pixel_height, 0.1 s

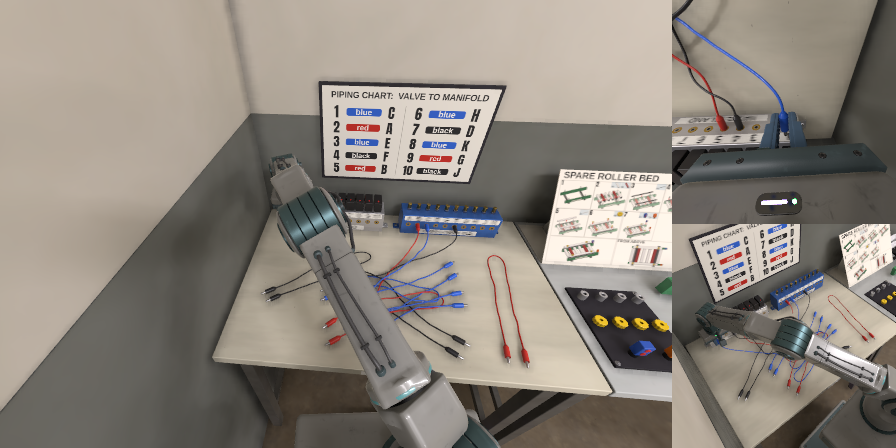R -139 612 721, 1 98 21, -100 0 3, 12. Base. Camera 706, 0 66 75, 100 0 0

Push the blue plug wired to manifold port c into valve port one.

R293220070500506500488 B500500500
